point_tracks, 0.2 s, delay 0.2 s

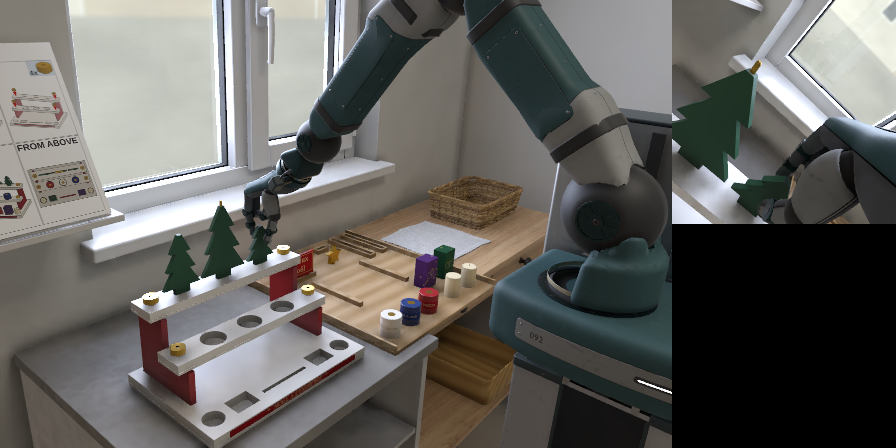R -143 17 1116, -10 92 38, -74 -33 59, 13, tips 16 27 124, 15 67 125, 6 44 72. Base. Camera 1439, 3 -94 -35
0: (263.0, 171.6, 1.070)
1: (265.5, 234.7, 1.106)
2: (253.9, 228.8, 1.126)
3: (0.016, 0.027, 0.124)
4: (0.015, 0.067, 0.125)
5: (0.006, 0.044, 0.072)
base: (0.000, 0.000, 0.000)

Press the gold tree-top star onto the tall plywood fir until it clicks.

0: (262.9, 151.7, 1.057)
1: (265.4, 216.2, 1.094)
2: (253.7, 210.5, 1.113)
3: (0.016, 0.027, 0.125)
5: (0.006, 0.044, 0.073)
